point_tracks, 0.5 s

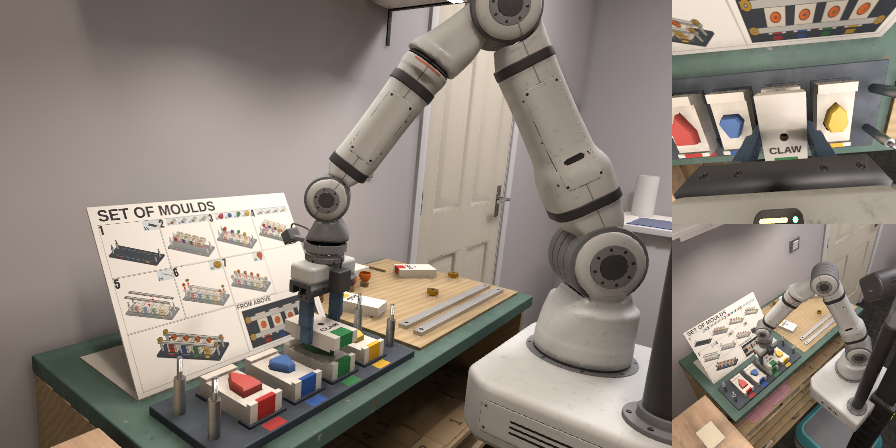R -26 177 832, -6 98 19, 64 -11 76, 58. Base. Camera 1286, 6 -98 -18
0: (323.5, 259.3, 0.809)
1: (303.4, 335.5, 0.802)
2: (334.3, 323.0, 0.861)
base: (0.000, 0.000, 0.000)

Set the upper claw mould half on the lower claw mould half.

0: (322.6, 262.3, 0.810)
1: (303.8, 337.9, 0.805)
2: (332.3, 326.2, 0.860)
